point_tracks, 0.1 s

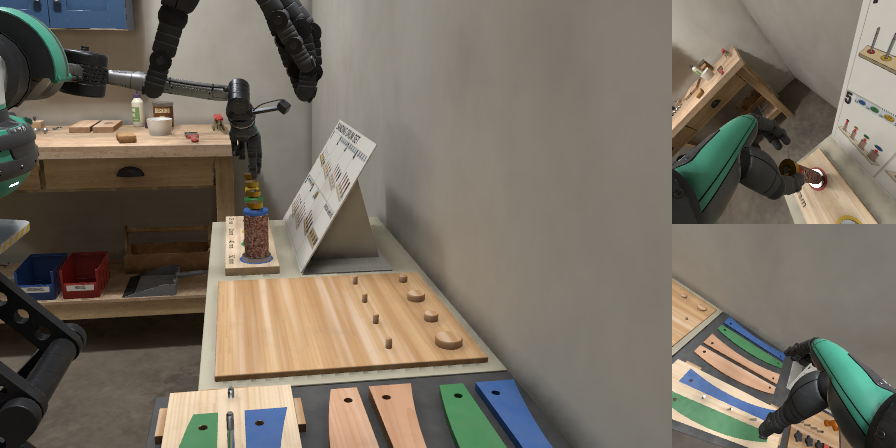R -84 -112 505, -1 96 27, 99 -2 12, 96, tips 15 -12 123, 21 106 124, 4 106 125, -13 107 122, -28 104 102. L -208 -133 1602, 0 96 28, 2 28 -96, 46, tips 21 -16 125, 24 -77 125, 6 -77 125, -10 -40 66, -22 -39 59. Base. Camera 445, 1 -96 -27
0: (223.3, -83.5, 0.472)
1: (153.5, 81.6, 0.498)
2: (301.8, 82.5, 0.512)
3: (0.015, -0.012, 0.123)
4: (0.021, 0.106, 0.124)
5: (0.004, 0.106, 0.125)
6: (-0.013, 0.107, 0.122)
7: (-0.028, 0.104, 0.102)
10: (250.5, 122.2, 1.568)
11: (250.9, 172.8, 1.570)
12: (253.6, 167.5, 1.634)
13: (0.021, -0.016, 0.125)
14: (0.024, -0.077, 0.125)
15: (0.006, -0.077, 0.125)
16: (-0.010, -0.040, 0.066)
17: (-0.022, -0.039, 0.059)
base: (0.000, 0.000, 0.000)

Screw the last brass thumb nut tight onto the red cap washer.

0: (222.7, -83.8, 0.473)
1: (153.1, 81.3, 0.498)
2: (301.2, 82.1, 0.512)
10: (248.4, 122.7, 1.561)
11: (250.9, 173.6, 1.563)
12: (248.8, 168.2, 1.627)
13: (0.016, -0.019, 0.124)
14: (0.023, -0.079, 0.125)
15: (0.006, -0.080, 0.125)
16: (-0.010, -0.040, 0.064)
17: (-0.021, -0.039, 0.059)
base: (0.000, 0.000, 0.001)
